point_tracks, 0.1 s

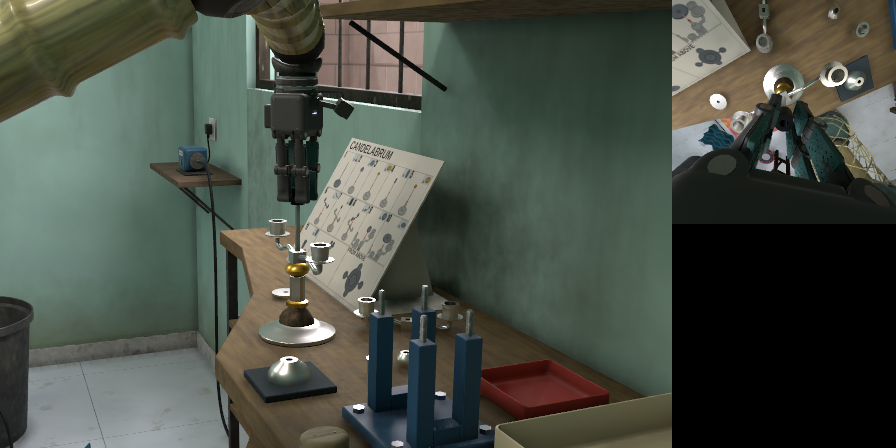R -59 -53 1282, 0 98 20, -37 18 -91, 18. Camera 1259, 1 -98 -20
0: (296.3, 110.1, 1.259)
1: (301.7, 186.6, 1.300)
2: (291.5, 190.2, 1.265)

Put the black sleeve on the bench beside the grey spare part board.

0: (292.1, 89.8, 1.242)
1: (297.4, 168.2, 1.281)
2: (287.7, 170.8, 1.251)
